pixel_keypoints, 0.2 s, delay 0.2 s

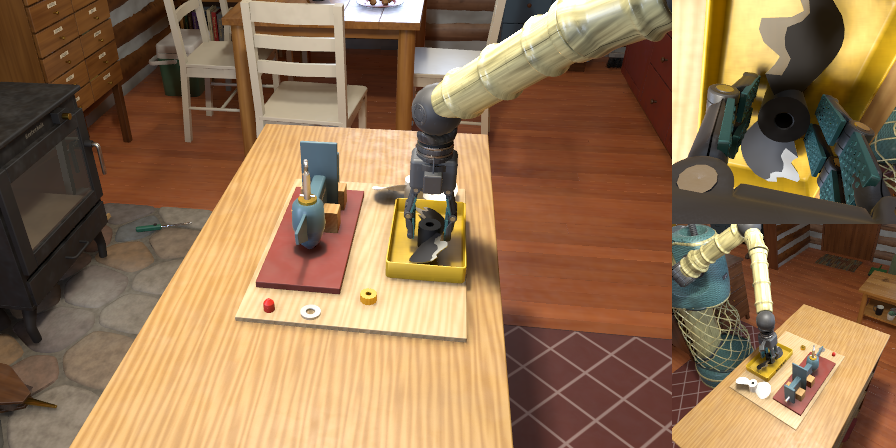R 175 2 1214, 2 84 54, 99 7 -14, 54. Camera 720, -2 -84 -54

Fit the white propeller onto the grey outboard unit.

R596407495572491496612496496
